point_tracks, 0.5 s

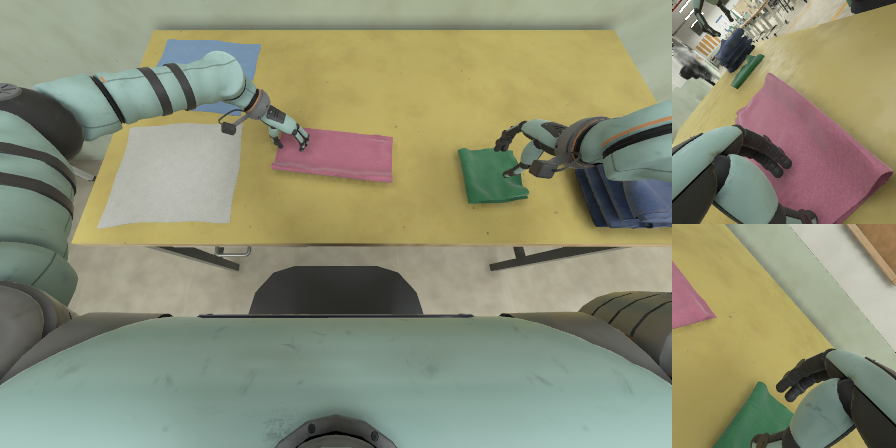R 325 -124 432, 0 30 95, 0 -95 30, 44, tips 13 11 104, 18 68 105, 4 68 105. L -122 -210 605, 2 32 95, -99 -10 5, 45, tips 13 -11 104, 18 -68 105, 4 -68 105. Base. Head 0 63. Camera 1324, 0 -32 -95
0: (564.9, 109.8, 0.318)
1: (507.8, 173.4, 0.423)
2: (500.3, 144.4, 0.442)
3: (0.013, 0.011, 0.104)
4: (0.018, 0.068, 0.105)
5: (0.004, 0.068, 0.105)
10: (278.3, 109.1, 0.492)
11: (278.1, 144.0, 0.607)
12: (301.7, 145.9, 0.603)
13: (0.013, -0.011, 0.104)
14: (0.018, -0.068, 0.105)
15: (0.004, -0.068, 0.105)
base: (0.000, 0.000, 0.000)
head: (-0.001, 1.100)

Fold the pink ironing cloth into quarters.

0: (564.8, 109.7, 0.318)
1: (507.7, 173.3, 0.423)
2: (500.3, 144.2, 0.442)
4: (0.018, 0.069, 0.105)
5: (0.004, 0.069, 0.105)
10: (278.8, 110.6, 0.496)
11: (278.5, 144.9, 0.611)
12: (301.9, 146.8, 0.607)
13: (0.013, -0.010, 0.104)
head: (-0.002, 1.099)
